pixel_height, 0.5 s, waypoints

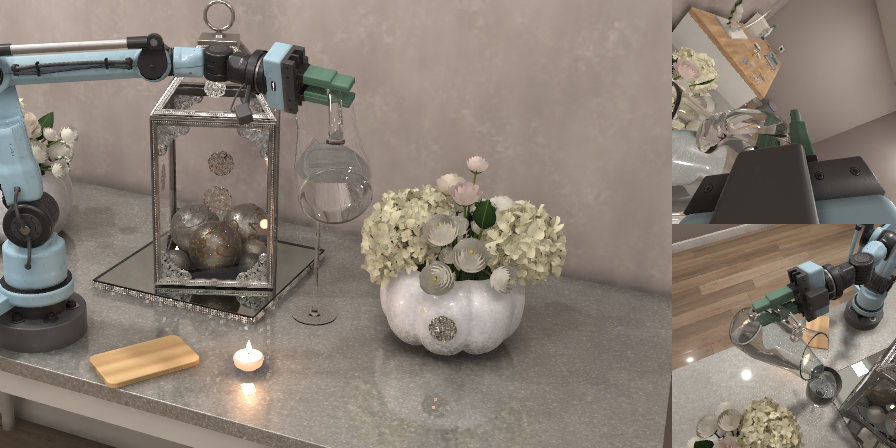R 29 345 1389, 93 8 -35, -7 -92 -40, 19. Camera 806, 2 38 93, 100 -5 0

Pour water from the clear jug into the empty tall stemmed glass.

R344087465498500500482
